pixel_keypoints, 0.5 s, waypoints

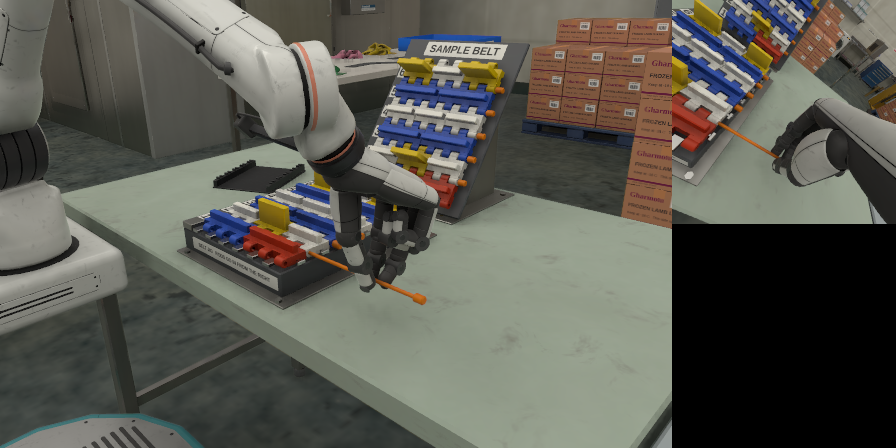R 49 65 756, 2 93 37, 74 -27 62, 0, tips 21 55 176, 34 76 179, 10 77 177, -14 61 79, -31 59 72. Base. Camera 402, -3 -93 -37

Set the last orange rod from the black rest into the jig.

R495427568493552565502546564t502521492i497488495m498489494r500500499l501500501 B500500500
